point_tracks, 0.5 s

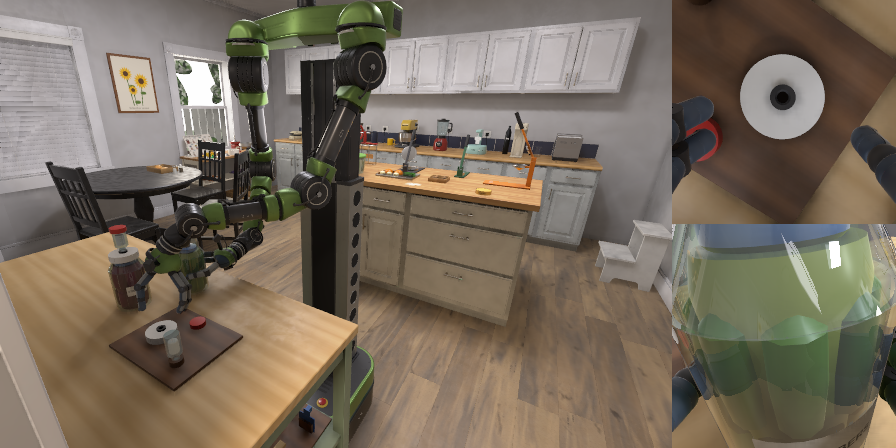R -476 149 1048, -86 31 -40, -49 -30 82, 81, tips 0 -46 145, 12 52 147, -12 53 146. L -452 213 842, -2 100 -1, -100 -2 3, 87, tips 0 53 146, 12 -52 146, -12 -52 147. Base. Camera 1438, 1 -94 -35
0: (224.9, 255.9, 1.096)
1: (189.8, 275.9, 1.007)
2: (186.2, 262.7, 1.090)
3: (0.000, -0.046, 0.145)
4: (0.012, 0.052, 0.147)
5: (-0.012, 0.053, 0.146)
10: (162.5, 258.7, 0.843)
11: (141.0, 304.2, 0.844)
12: (181.7, 305.4, 0.841)
13: (0.000, 0.053, 0.146)
14: (0.012, -0.052, 0.146)
15: (-0.012, -0.052, 0.147)
base: (0.000, 0.000, 0.000)

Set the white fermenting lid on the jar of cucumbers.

0: (225.1, 255.8, 1.097)
1: (189.8, 274.7, 1.013)
2: (186.6, 263.5, 1.084)
3: (0.000, -0.013, 0.139)
4: (0.012, 0.024, 0.145)
5: (-0.012, 0.023, 0.144)
10: (151.1, 280.5, 0.796)
11: (138.3, 321.6, 0.835)
12: (179.3, 322.9, 0.832)
14: (0.012, -0.052, 0.147)
